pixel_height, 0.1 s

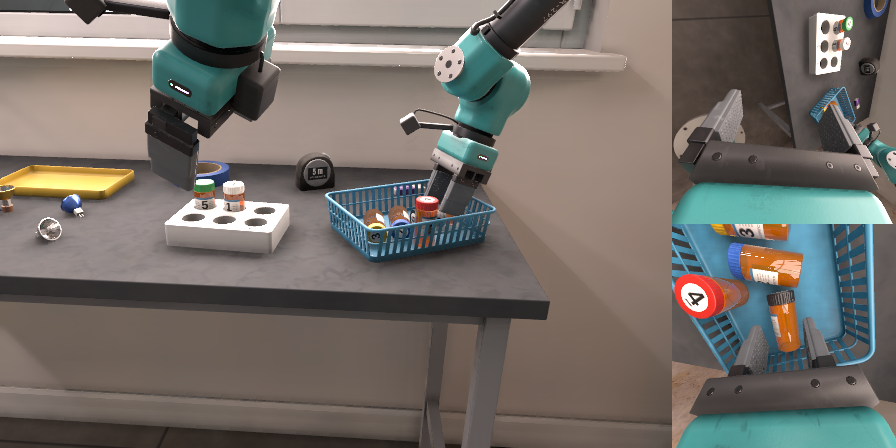R 176 288 797, -33 94 -10, -28 1 96, 45. L -112 111 475, -25 82 51, 39 -40 83, 94. Camera 335, 1 38 92, 100 -2 0

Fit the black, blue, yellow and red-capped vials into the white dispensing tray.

R442209032500500500500
